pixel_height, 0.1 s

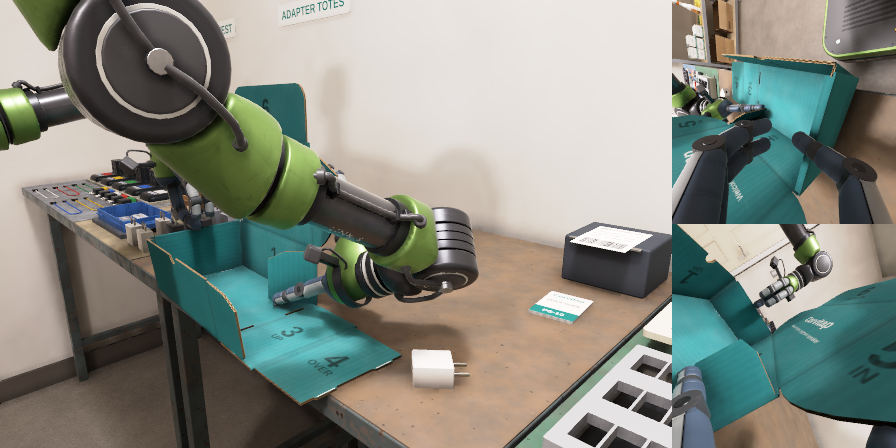R -56 199 667, -61 -15 78, 41 -90 15, 126, tips 0 -95 134, 12 104 127, -12 102 129. L -232 188 764, 47 72 -51, -48 70 53, 22, tips 0 17 143, 12 -22 147, -12 -22 146. Base. Camera 299, -1 26 97, 100 3 0

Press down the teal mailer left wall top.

R300239098500500499500t500486483i500501499m500501499 L197222102500500500507t500507503i500500500m500500500 B500500500
